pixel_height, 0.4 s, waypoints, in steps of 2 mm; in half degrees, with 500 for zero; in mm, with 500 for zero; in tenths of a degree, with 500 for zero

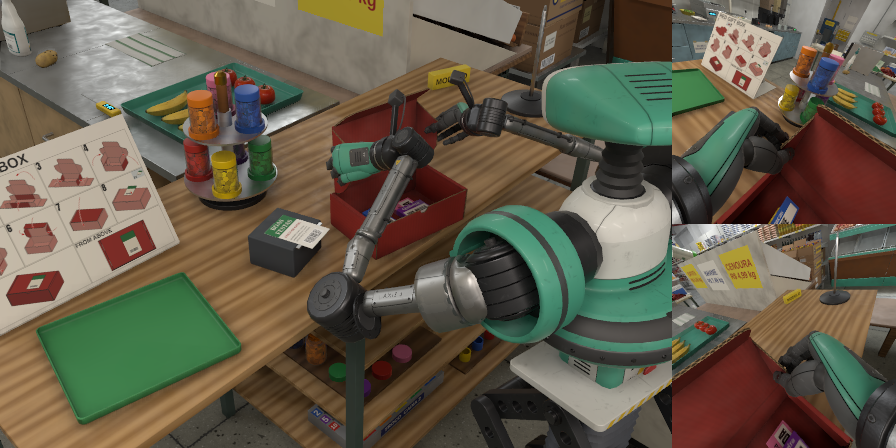R 210 745 1420, -68 64 36, 46 0 89, 0, tips 19 41 123, 22 56 127, 4 53 124, -12 50 119, -28 49 110. L 14 745 1284, -9 64 77, 99 1 11, 0, tips 18 -41 123, 21 -56 127, 4 -52 124, -12 -47 120, -27 -49 109. Base. Camera 1820, 0 58 82, 100 1 0

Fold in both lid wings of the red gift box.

R426131537499497500500t501517492i499487495m500496498r500499500l500500500 L350159536499503498500t500483493i500513495m500504499r500501500l500500500 B500500500
